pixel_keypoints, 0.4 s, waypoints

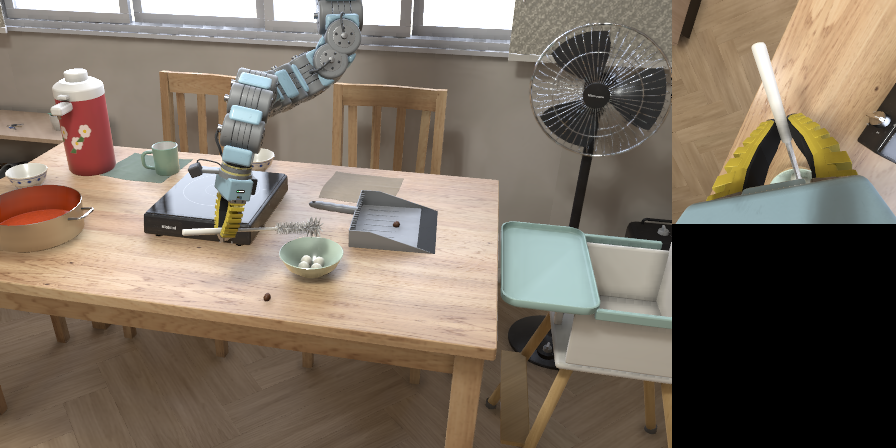R -240 18 1421, -23 91 34, -49 -41 77, 10. Base. Camera 819, 0 -89 -46

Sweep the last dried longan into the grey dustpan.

R355439484341515490342508489 B500500500
